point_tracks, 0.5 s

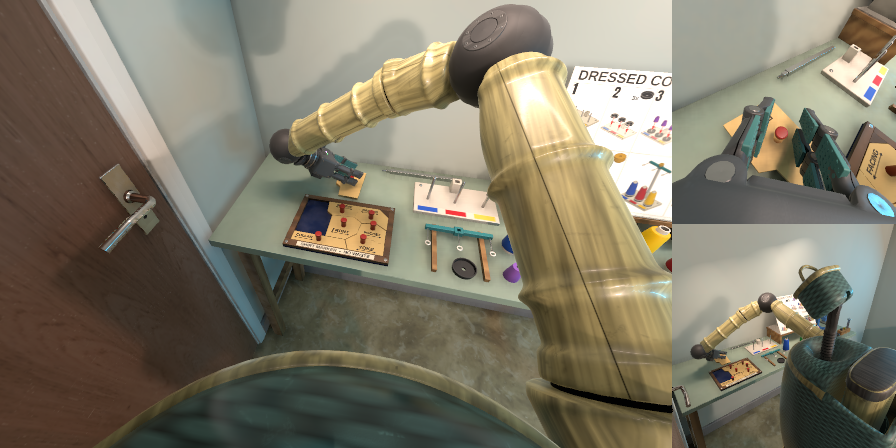R 48 -158 837, 77 18 62, 34 70 -63, 36. Camera 1360, 0 -67 -74
0: (319.7, 159.6, 0.763)
1: (347.2, 167.0, 0.855)
2: (354.0, 177.5, 0.819)

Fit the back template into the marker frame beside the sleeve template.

0: (320.1, 159.8, 0.764)
1: (349.2, 169.9, 0.847)
2: (352.5, 175.0, 0.830)
